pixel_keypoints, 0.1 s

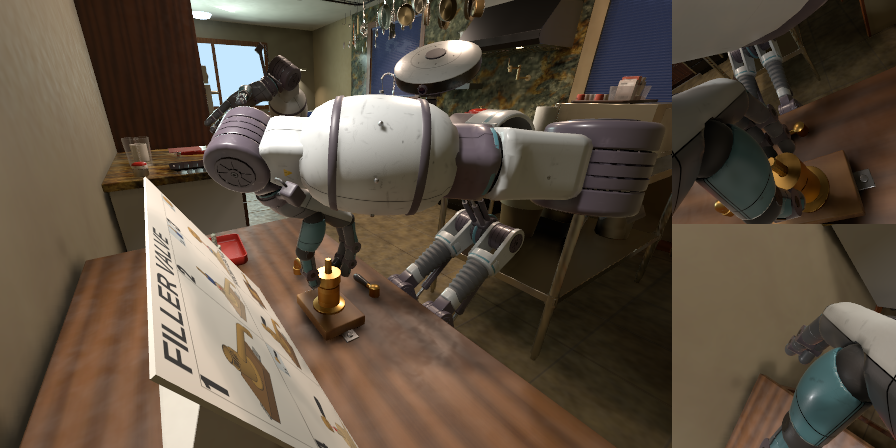R -325 -324 885, -24 69 -69, -80 26 54, 119, tips 21 -14 152, 30 130 154, 6 130 155. L -15 83 532, 2 92 39, -72 28 -63, 41, tips 22 -27 154, 34 -88 155, 9 -88 155. Camera 375, -1 -92 -39

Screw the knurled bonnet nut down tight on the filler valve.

R407310500 L489472500476579495504558503t500504500i500495500m500496500
